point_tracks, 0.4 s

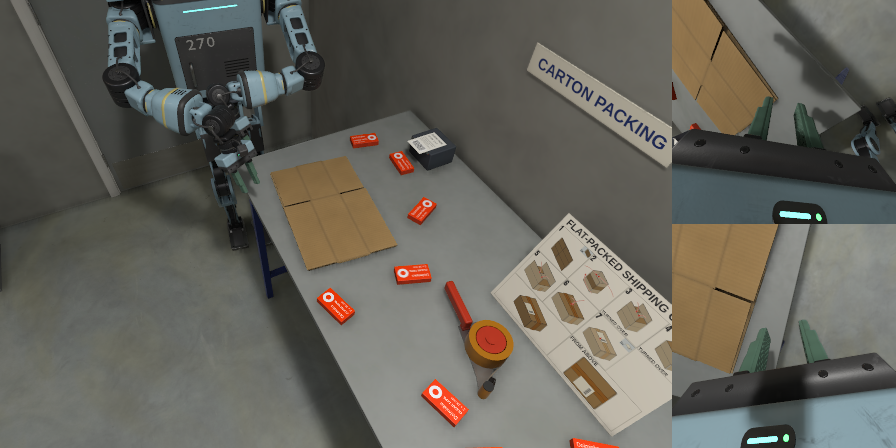R -259 -119 1342, 31 79 53, -61 59 -53, 40. L -288 -235 1484, 38 80 47, -70 -9 70, 30. Base. Camera 1066, 2 -65 -76
0: (231.6, 148.3, 1.279)
1: (255.9, 178.1, 1.358)
2: (241.7, 188.9, 1.327)
10: (230.7, 119.6, 1.427)
11: (244.1, 152.5, 1.501)
12: (252.6, 152.1, 1.466)
base: (0.000, 0.000, 0.000)

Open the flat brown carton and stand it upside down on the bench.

0: (231.7, 148.2, 1.280)
1: (256.0, 178.0, 1.359)
2: (241.8, 188.8, 1.327)
10: (230.8, 119.4, 1.427)
11: (244.2, 152.4, 1.501)
12: (252.7, 152.0, 1.466)
base: (0.019, -0.057, 0.002)
